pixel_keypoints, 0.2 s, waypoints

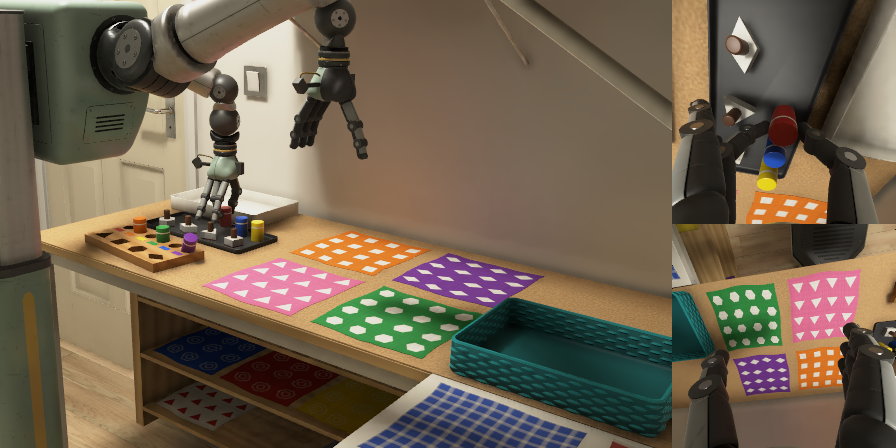R -10 -150 1448, -3 96 28, -77 -21 61, 126, tips 0 -75 145, 23 74 147, 0 74 147, -23 74 147. L -286 -37 1982, -3 96 28, 46 -24 86, 27, tips 0 22 145, 23 -87 141, 0 -22 146, -23 -82 143. Base. Camera 1373, 3 -96 -28

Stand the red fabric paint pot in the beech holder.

R496286500 L388390495392457492385460498t500491498i500498499m500513495r500503501
